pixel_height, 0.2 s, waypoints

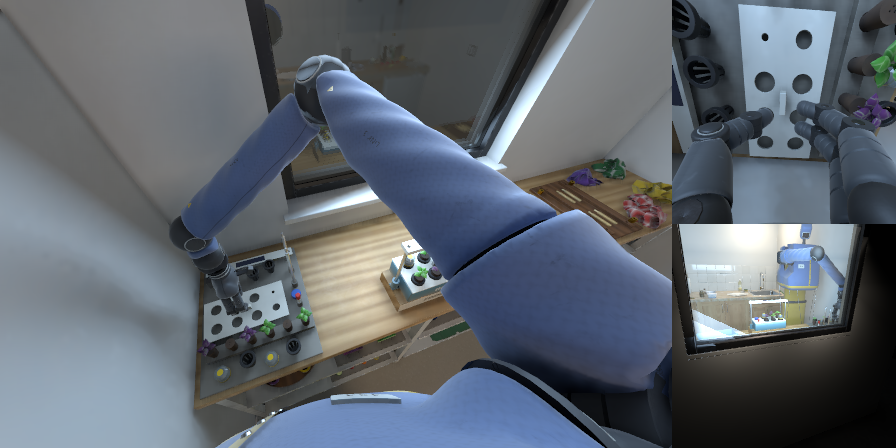R -334 773 355, 0 100 0, 35 0 -94, 30, tips 0 -27 177, 15 26 178, -15 26 178. Base. Camera 885, 0 74 68, 100 0 0

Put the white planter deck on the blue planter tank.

R240302086500500500501t500500500i500500500m500500500
